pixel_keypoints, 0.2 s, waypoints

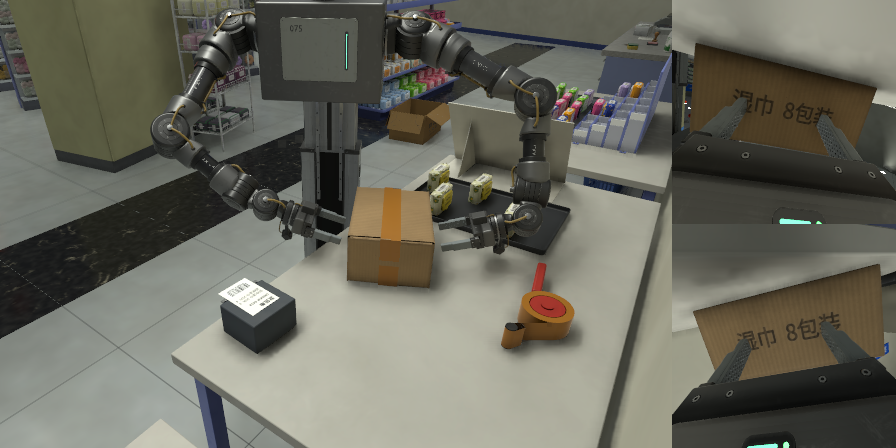R 8 14 1276, 95 31 4, 12 -49 86, 99. L 288 32 1247, -95 20 25, -13 49 -86, 99. Base. Camera 1494, 0 -87 -49

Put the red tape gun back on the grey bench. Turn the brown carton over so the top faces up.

R469486498508524498512492498 L644503502
